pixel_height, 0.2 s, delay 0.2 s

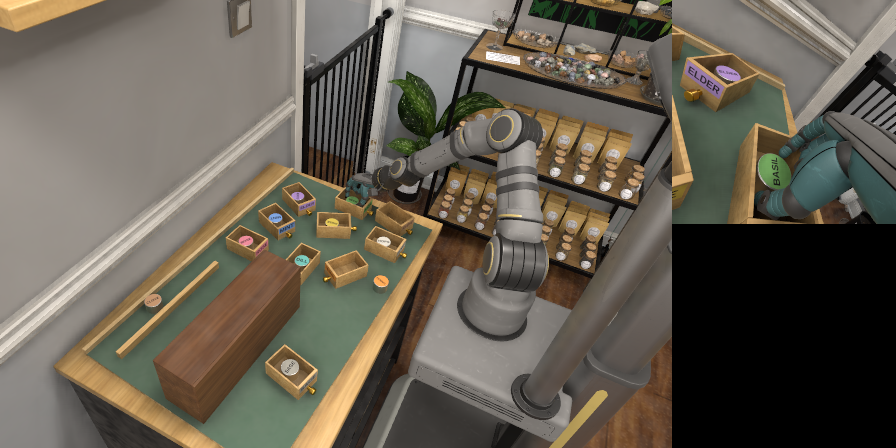R 110 898 1085, -26 97 -2, -56 -13 82, 27, tips 13 12 104, 13 66 105, 5 36 60. Base. Camera 939, 5 68 74, 100 -7 0

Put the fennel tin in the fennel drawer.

R370191084501481493501t500500500i500501500m500501501 B500500500
